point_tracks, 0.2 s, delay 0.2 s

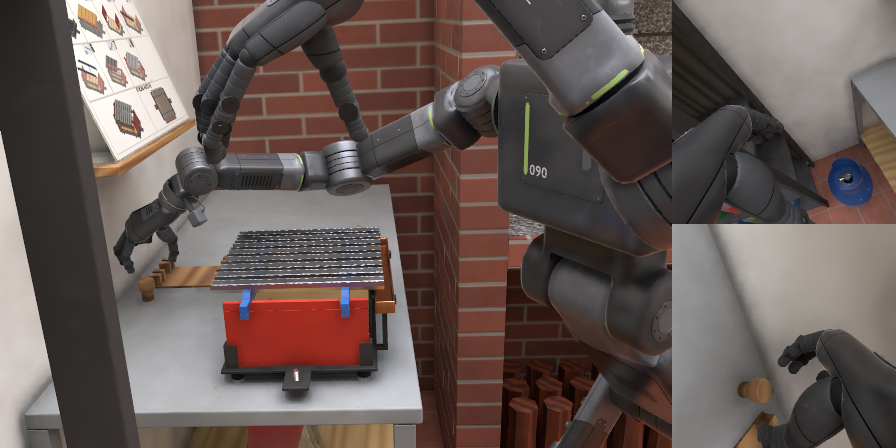R -368 73 1278, -9 74 66, -94 17 -31, 66, tips 15 6 124, 24 87 125, 6 87 125, -10 40 66, -21 39 59. L -40 -76 540, 7 87 49, 100 -9 2, 96, tips 15 12 123, 21 -106 124, 4 -106 125, -13 -107 122, -28 -104 102. Base. Camera 1364, -5 -95 -31
0: (143.3, 214.6, 1.198)
1: (171.9, 255.9, 1.291)
2: (127.7, 263.9, 1.264)
3: (0.015, 0.006, 0.124)
4: (0.024, 0.087, 0.125)
5: (0.006, 0.087, 0.125)
6: (-0.010, 0.040, 0.066)
7: (-0.021, 0.039, 0.059)
10: (270.5, -16.9, 0.481)
11: (355.8, 127.3, 0.541)
12: (218.3, 139.0, 0.539)
13: (0.015, 0.012, 0.123)
14: (0.021, -0.106, 0.124)
15: (0.004, -0.106, 0.125)
16: (-0.013, -0.107, 0.122)
17: (-0.028, -0.104, 0.102)
base: (0.000, 0.000, 0.000)

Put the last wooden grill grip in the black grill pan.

0: (138.4, 230.2, 1.214)
1: (164.1, 267.2, 1.314)
2: (120.5, 275.1, 1.284)
3: (0.015, 0.007, 0.124)
6: (-0.010, 0.040, 0.065)
10: (270.8, -17.0, 0.481)
11: (356.0, 127.2, 0.541)
12: (218.5, 138.9, 0.539)
base: (0.000, 0.000, 0.001)
